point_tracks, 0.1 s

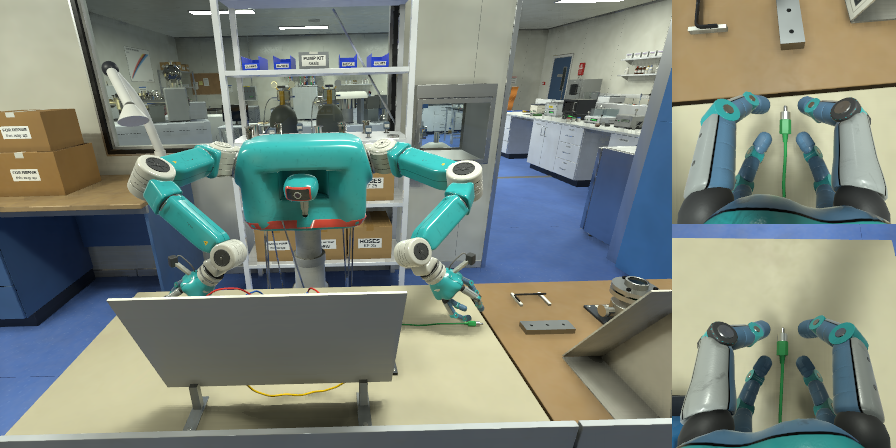R -410 217 926, -71 67 23, 48 21 85, 40, tips 0 -26 123, 27 0 123, 0 27 123, -27 0 123. L 339 209 905, 73 65 20, 42 -21 -88, 40, tips 0 27 123, 27 0 123, 0 -27 123, -27 0 123. Base. Camera 582, -2 -93 -36
0: (204.1, 278.2, 0.898)
1: (164.6, 307.6, 0.900)
2: (184.7, 307.9, 0.952)
3: (0.000, -0.026, 0.123)
4: (0.027, 0.000, 0.123)
5: (0.000, 0.027, 0.123)
6: (-0.027, 0.000, 0.123)
10: (437.8, 276.3, 0.881)
11: (479.4, 306.2, 0.878)
12: (461.4, 306.3, 0.931)
13: (0.000, 0.027, 0.123)
14: (0.027, 0.000, 0.123)
15: (0.000, -0.027, 0.123)
16: (-0.027, 0.000, 0.123)
base: (0.000, 0.000, 0.000)

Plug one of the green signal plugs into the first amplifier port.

0: (203.6, 279.2, 0.899)
1: (164.1, 308.7, 0.901)
2: (184.3, 308.9, 0.952)
10: (437.8, 277.5, 0.882)
11: (479.6, 307.2, 0.879)
12: (461.5, 307.4, 0.932)
13: (0.000, 0.026, 0.123)
14: (0.027, 0.000, 0.124)
